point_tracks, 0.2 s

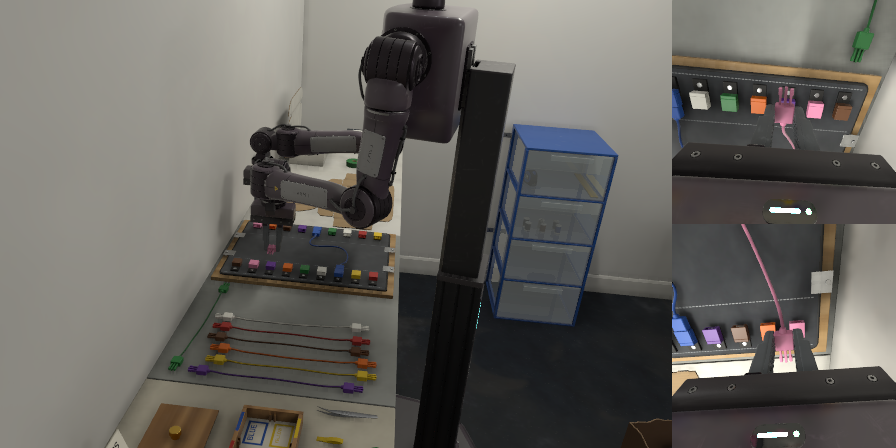R -223 -54 1893, -6 91 42, -99 -9 6, 21. L -169 58 1653, -7 91 42, -99 -10 6, 21. Base. Camera 852, 6 -91 -42
0: (262.3, 168.1, 1.843)
1: (268.5, 205.8, 1.892)
2: (255.3, 204.6, 1.895)
10: (272.5, 203.3, 1.603)
11: (263.9, 244.0, 1.654)
12: (279.0, 245.6, 1.651)
base: (0.000, 0.000, 0.000)

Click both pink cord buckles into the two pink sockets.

0: (258.8, 176.0, 1.842)
1: (261.7, 213.3, 1.891)
2: (255.2, 212.7, 1.892)
10: (266.8, 206.3, 1.638)
11: (262.4, 246.4, 1.689)
12: (269.7, 247.2, 1.688)
